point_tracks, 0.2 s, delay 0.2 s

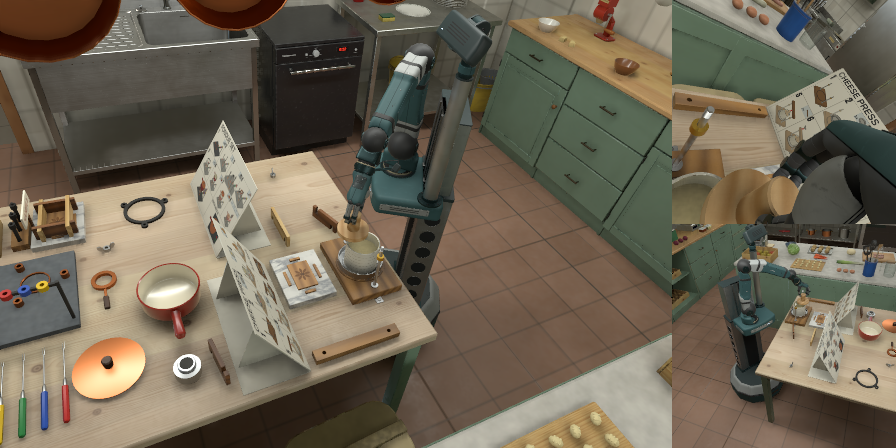R 61 -24 1452, -8 72 69, -44 60 -67, 32, tips 15 23 124, 21 70 125, 4 71 125. Base. Camera 1201, 8 -73 -68
0: (359.3, 184.8, 1.369)
1: (358.3, 210.2, 1.470)
2: (351.3, 220.2, 1.435)
3: (0.015, 0.023, 0.124)
4: (0.021, 0.070, 0.125)
5: (0.004, 0.071, 0.125)
base: (0.000, 0.000, 0.000)

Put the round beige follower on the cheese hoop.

0: (371.7, 194.4, 1.389)
1: (368.5, 220.0, 1.485)
2: (364.6, 227.6, 1.459)
3: (0.017, 0.042, 0.119)
4: (0.020, 0.056, 0.121)
5: (0.005, 0.064, 0.123)
